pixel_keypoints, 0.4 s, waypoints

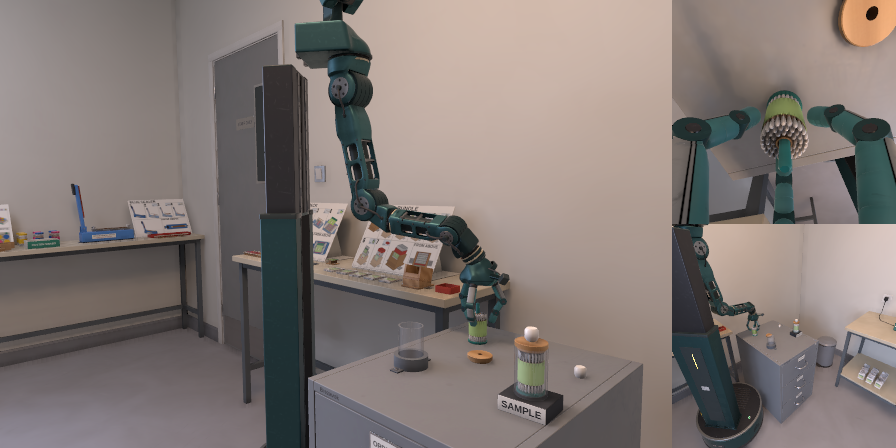R 378 248 1258, 1 100 9, -99 0 10, 53, tips 0 -35 152, 30 17 153, -31 18 152. Base. Camera 422, -2 -100 -8

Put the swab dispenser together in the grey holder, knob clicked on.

R641554500656621499625620500i500500500m500500500 B500500500
